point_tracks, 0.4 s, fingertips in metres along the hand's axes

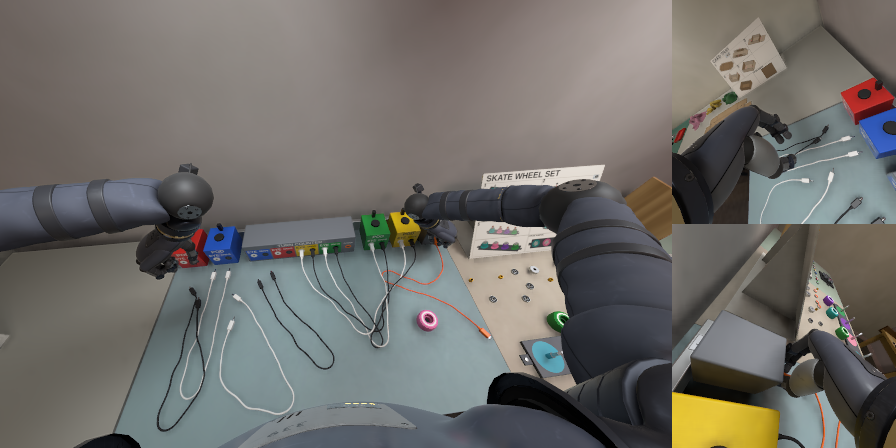R 347 59 775, 7 60 80, 99 3 -11, 5, tips 13 36 124, 25 56 126, 6 56 125, -10 42 56, -22 42 51. L -341 85 497, -1 60 80, 96 -22 18, 24, tips 15 -27 124, 23 -66 125, 6 -67 125, -10 -40 66, -21 -39 60. Base. Head -7 50. Camera 680, 0 -64 -77
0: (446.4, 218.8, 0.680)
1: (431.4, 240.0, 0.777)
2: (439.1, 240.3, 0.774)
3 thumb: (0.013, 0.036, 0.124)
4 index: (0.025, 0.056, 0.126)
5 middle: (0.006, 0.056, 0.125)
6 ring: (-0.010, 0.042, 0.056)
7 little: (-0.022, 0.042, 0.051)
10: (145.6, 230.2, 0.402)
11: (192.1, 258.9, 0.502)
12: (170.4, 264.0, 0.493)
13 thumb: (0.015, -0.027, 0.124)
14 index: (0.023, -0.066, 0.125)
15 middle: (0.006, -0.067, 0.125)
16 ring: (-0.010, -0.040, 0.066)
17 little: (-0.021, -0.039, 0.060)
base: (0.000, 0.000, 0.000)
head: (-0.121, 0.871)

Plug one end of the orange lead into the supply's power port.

0: (449.8, 216.3, 0.660)
1: (430.6, 238.2, 0.759)
2: (445.4, 238.7, 0.753)
3 thumb: (0.015, 0.024, 0.125)
4 index: (0.024, 0.068, 0.126)
5 middle: (0.006, 0.068, 0.125)
6 ring: (-0.010, 0.041, 0.062)
7 little: (-0.021, 0.039, 0.059)
10: (144.7, 230.8, 0.401)
11: (191.5, 259.4, 0.501)
12: (169.7, 264.5, 0.492)
14 index: (0.024, -0.067, 0.125)
17 little: (-0.021, -0.038, 0.060)
base: (0.000, 0.000, -0.001)
